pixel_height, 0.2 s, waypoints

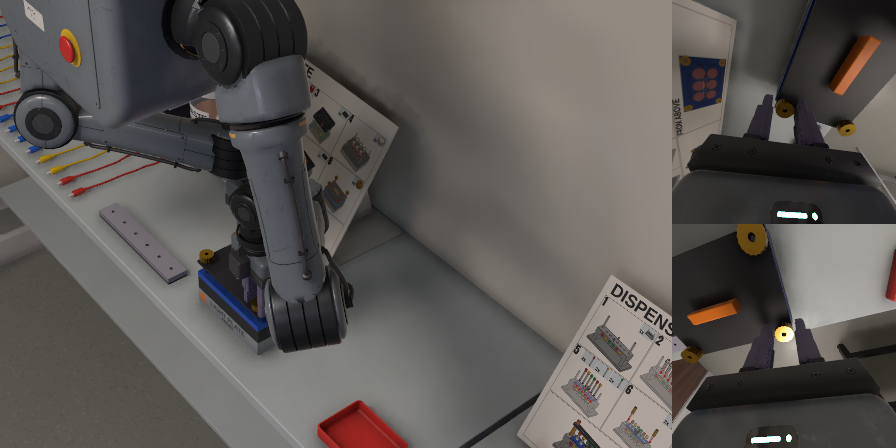R -70 1267 1309, 1 100 0, 57 0 -82, 32. L -87 1267 1486, 0 100 0, -64 0 -77, 32. Base. Camera 1381, 3 64 77, 100 -4 0

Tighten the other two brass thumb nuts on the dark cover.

R258300113499496501468 L253229113500495500468 B499500500
